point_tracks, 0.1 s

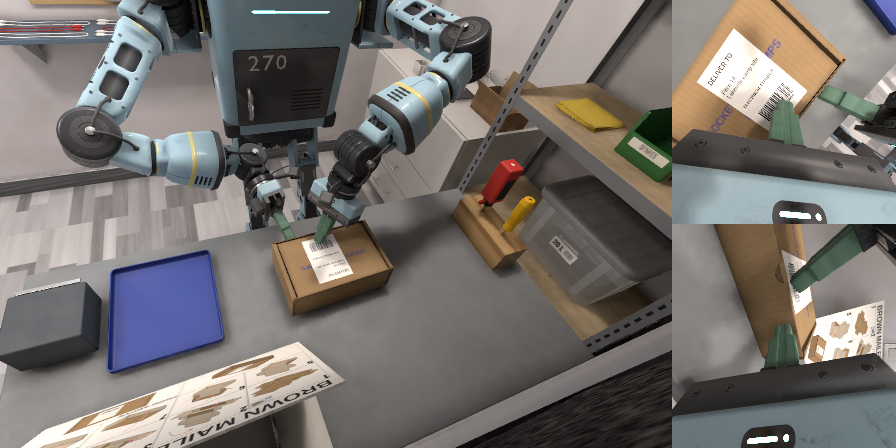R -106 28 764, 49 85 -20, 22 -35 -91, 0. L -34 29 741, -36 79 50, -75 -57 35, 0. Base. Camera 673, 12 -64 -76
0: (265.0, 191.9, 0.788)
1: (288.1, 236.7, 0.773)
2: (289.0, 234.0, 0.754)
10: (339.4, 191.0, 0.681)
11: (316.2, 233.5, 0.744)
12: (322.8, 238.7, 0.737)
base: (0.000, 0.000, 0.000)

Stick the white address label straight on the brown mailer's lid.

0: (258.7, 183.8, 0.791)
1: (281.1, 231.1, 0.796)
2: (283.1, 222.9, 0.741)
10: (342.5, 180.3, 0.660)
11: (312.1, 219.7, 0.732)
12: (332.4, 235.5, 0.711)
